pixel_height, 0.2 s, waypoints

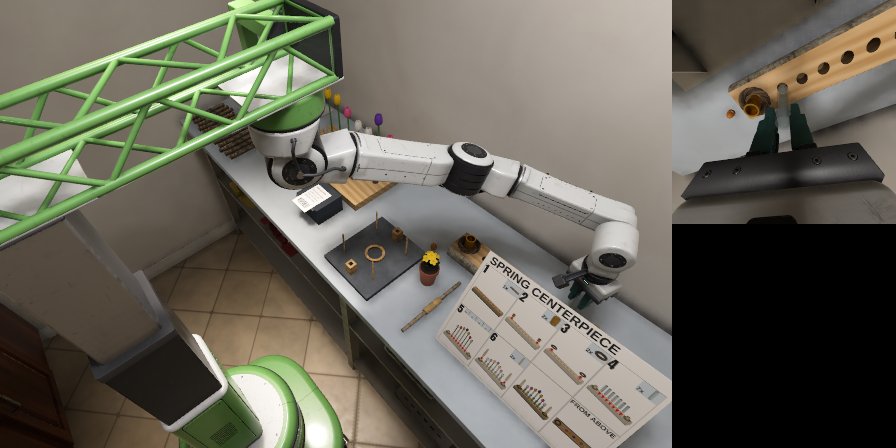R 525 908 494, 8 100 3, -39 0 92, 20. Base. Camera 1057, -6 76 65, 100 8 0

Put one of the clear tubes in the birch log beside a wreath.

R578300140500500501494 B500500500
